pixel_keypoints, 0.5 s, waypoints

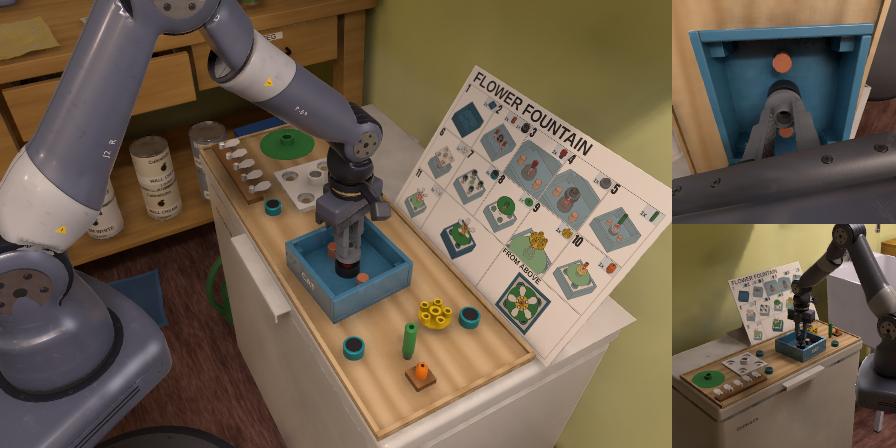R 21 36 952, -1 75 66, -68 49 -55, 21. Base. Camera 746, 0 -75 -67

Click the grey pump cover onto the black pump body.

R512459512517532509504547513 B500500500
